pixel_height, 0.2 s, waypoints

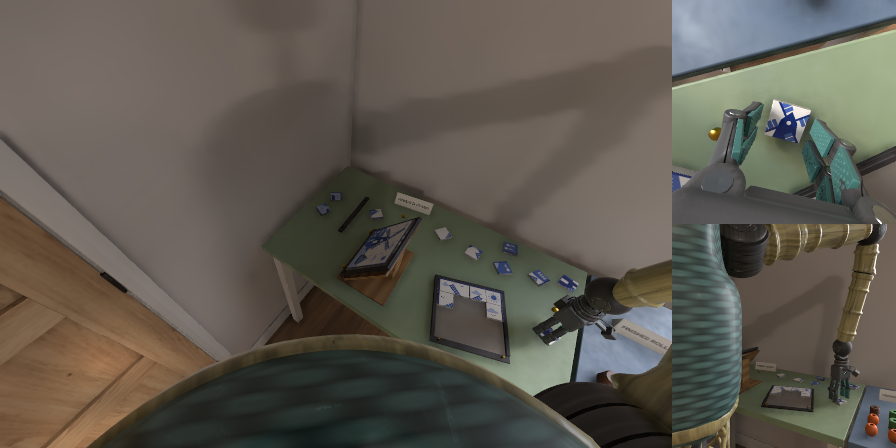R 646 849 288, 0 100 0, -91 0 -41, 63. Camera 883, 0 77 64, 100 0 0

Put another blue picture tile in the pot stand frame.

R548330023500500500481
